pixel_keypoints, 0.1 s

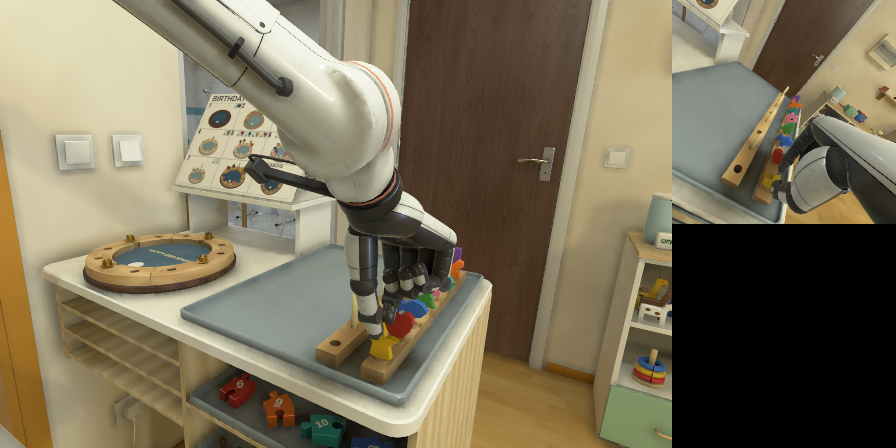R 61 123 511, 0 96 29, 56 -24 79, 4, tips 21 48 176, 22 86 178, 9 62 105, -14 57 94, -30 55 84. Base. Camera 326, 4 -97 -24

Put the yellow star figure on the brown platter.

R547531507541663511547652504t500503500i500498499m500500499r500500498l500500499 B500500500
